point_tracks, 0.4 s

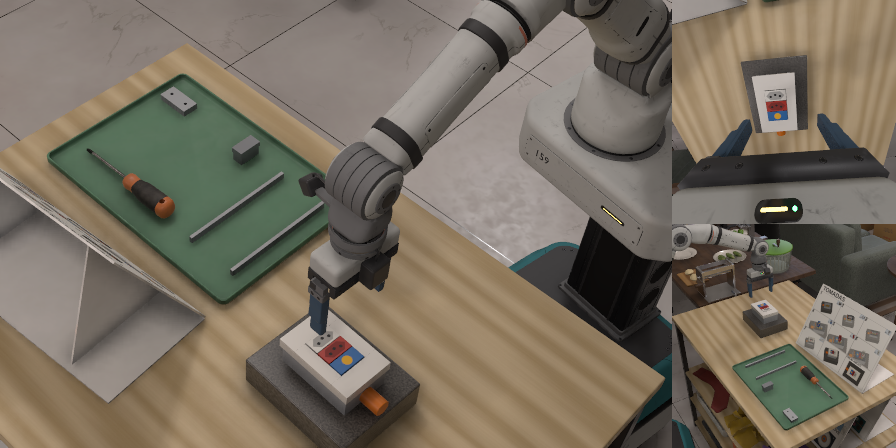R 15 99 1425, -7 66 75, 71 -49 50, 94. Camera 1320, 6 -66 -75
0: (355.2, 239.6, 1.335)
1: (314.8, 325.0, 1.396)
2: (378.2, 277.5, 1.454)

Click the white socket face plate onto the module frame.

0: (360.4, 226.3, 1.325)
1: (319.7, 312.9, 1.386)
2: (383.3, 265.4, 1.444)
